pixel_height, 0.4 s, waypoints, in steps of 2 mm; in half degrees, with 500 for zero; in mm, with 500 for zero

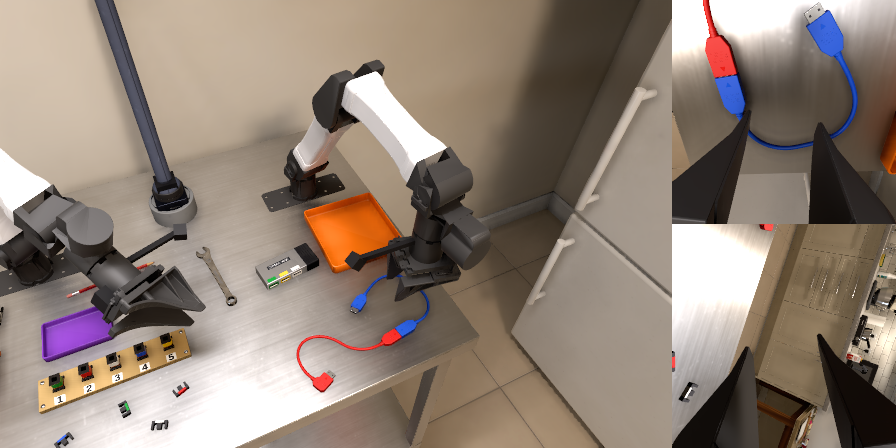R -226 635 415, 73 47 -49, 54 -84 -1, 48. L 109 699 514, -3 100 1, -21 -2 98, 47. Camera 1601, 0 72 69, 100 0 0

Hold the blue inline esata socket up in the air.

R252298473490527457488 L400319436501458499500
